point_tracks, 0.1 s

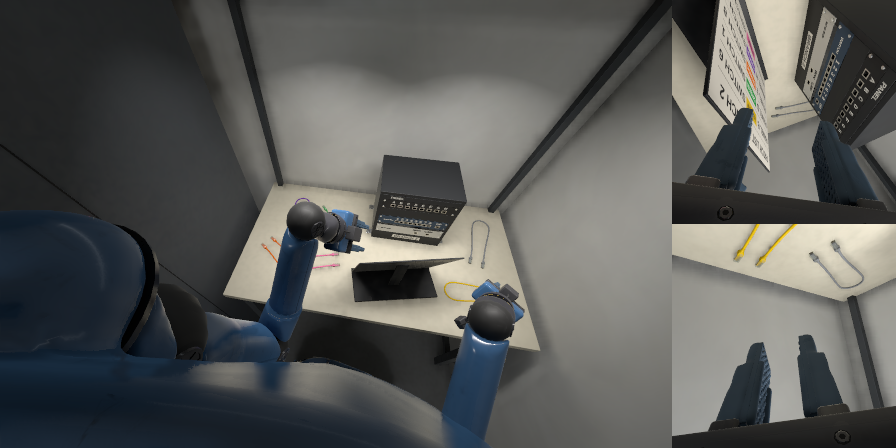R 443 184 636, 63 -2 77, -59 -65 47, 26. L 66 36 640, 56 19 81, 22 -97 8, 50. Base. Camera 863, 0 -59 -81
0: (494.9, 304.2, 0.543)
1: (507.8, 298.4, 0.625)
2: (492.1, 285.0, 0.647)
10: (334.8, 228.8, 0.543)
11: (362.2, 223.8, 0.643)
12: (356.8, 249.1, 0.637)
base: (0.000, 0.000, 0.000)

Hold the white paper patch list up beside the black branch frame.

0: (494.8, 304.1, 0.543)
1: (507.7, 298.3, 0.625)
2: (492.0, 284.9, 0.647)
10: (357.2, 234.8, 0.525)
11: (378.7, 228.6, 0.629)
12: (376.0, 255.0, 0.619)
